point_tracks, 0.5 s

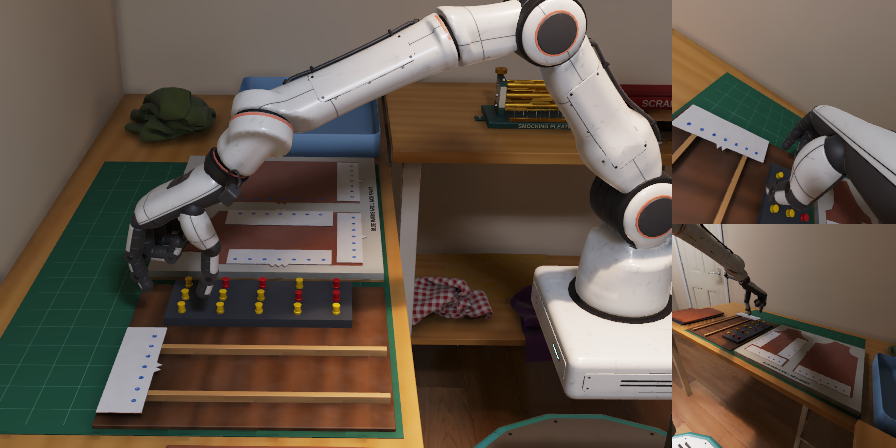R -240 88 1344, -2 88 47, -99 -10 14, 43, tips 21 22 177, 21 111 178, 9 62 105, -14 57 93, -30 56 84. Base. Camera 785, 1 -89 -46
0: (168.0, 210.7, 1.287)
1: (193.7, 284.6, 1.339)
2: (153.2, 280.0, 1.348)
3: (0.021, 0.022, 0.177)
4: (0.021, 0.111, 0.178)
5: (0.009, 0.062, 0.105)
6: (-0.014, 0.057, 0.093)
7: (-0.030, 0.056, 0.084)
base: (0.000, 0.000, 0.000)

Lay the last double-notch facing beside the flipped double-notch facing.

0: (132.9, 246.1, 1.231)
1: (160.6, 320.7, 1.286)
2: (116.5, 319.3, 1.286)
4: (0.021, 0.110, 0.178)
